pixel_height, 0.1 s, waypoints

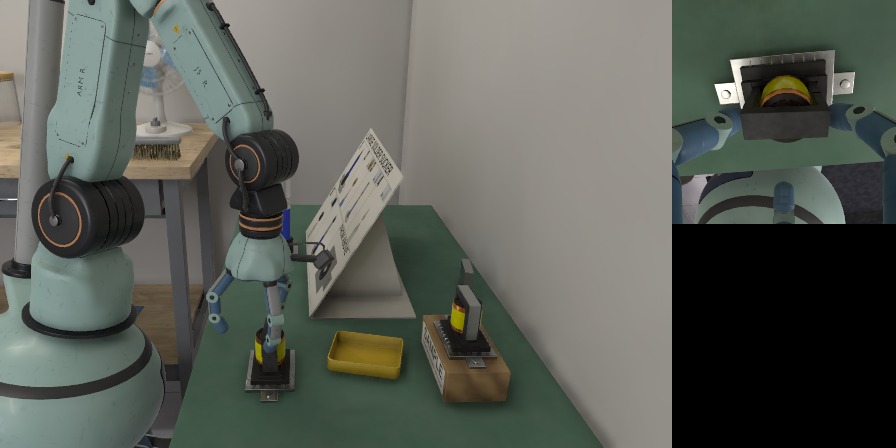R -103 426 702, -4 100 -2, -52 -4 -85, 73, tips 0 -40 147, 37 21 148, -44 26 146. Base. Camera 501, 1 35 94, 100 -3 0

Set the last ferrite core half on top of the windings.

R257323080500500500508t500498500i507504500m495503500 B500500500
